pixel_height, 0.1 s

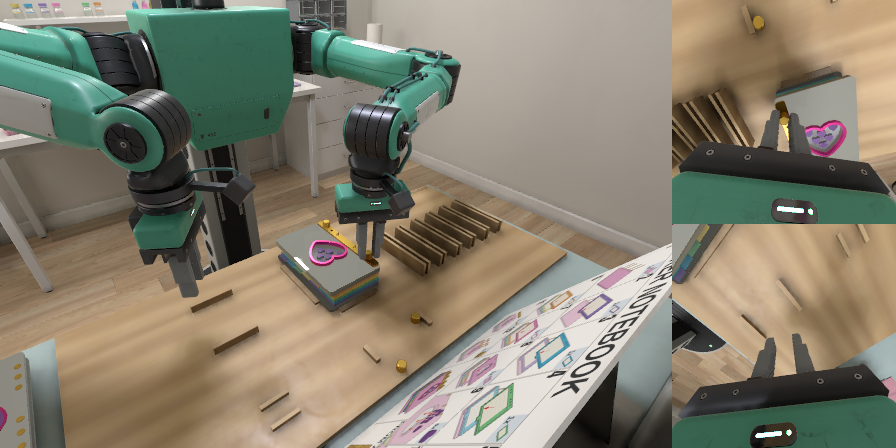R -198 330 365, 0 100 -1, 10 -1 -99, 24. L 55 374 487, 0 100 0, -99 0 -16, 13. Base. Camera 449, 0 55 84, 100 0 0

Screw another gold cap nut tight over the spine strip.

R191279120 L367250075500499500510 B500500500
